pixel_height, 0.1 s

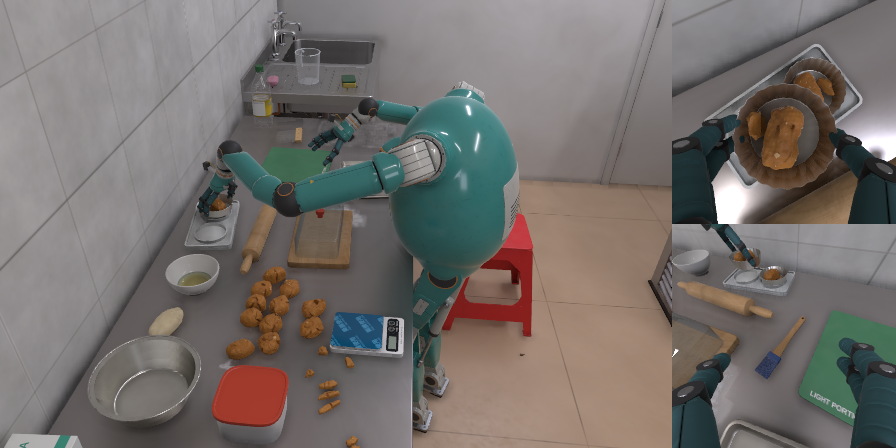R -63 926 1804, -74 62 -28, -35 1 93, 120, tips 0 -69 146, 12 68 147, -12 68 147. L -391 973 1547, -32 91 24, 60 0 80, 95, tips 0 59 146, 12 -55 146, -12 -52 147. Base. Camera 1078, 0 56 83, 100 1 0

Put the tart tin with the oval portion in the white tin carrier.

R319153152500500500499t500500500i500500500m500499500 L209212091500500500485t500487502i500512500m500509500
